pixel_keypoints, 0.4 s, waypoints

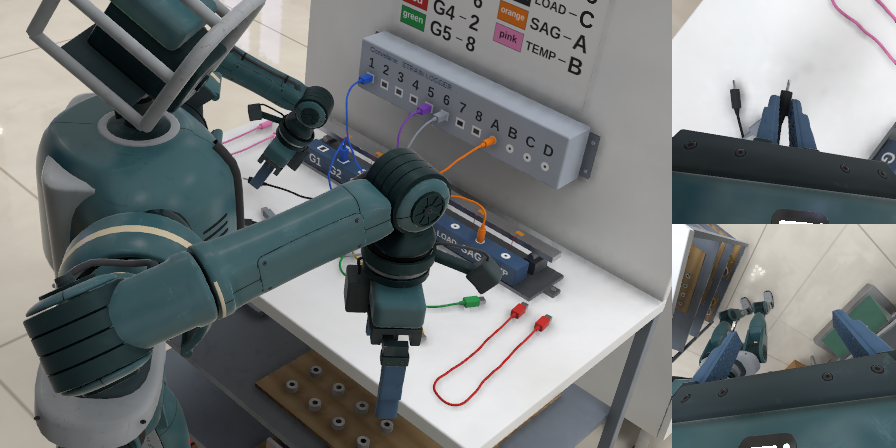R 46 141 1005, -8 82 56, 5 57 -82, 110. L -148 -87 1921, -52 59 61, 33 -52 79, 13. Base. Camera 1090, 8 -82 -56

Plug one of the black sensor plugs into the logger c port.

R558566500 L489326438469388445463394451 B500500500
